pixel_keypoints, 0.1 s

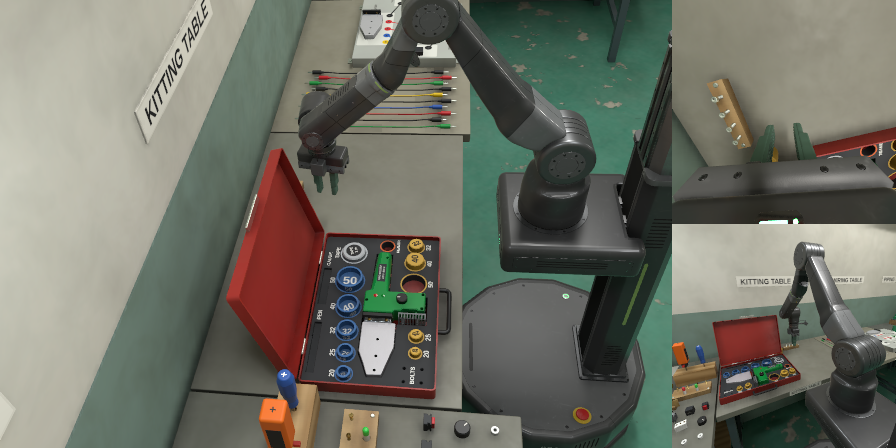R -21 -88 1615, 9 69 72, 95 16 -27, 26. Base. Camera 1191, -9 -69 -72

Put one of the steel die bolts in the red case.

R468375518465430517483434518 B500500500
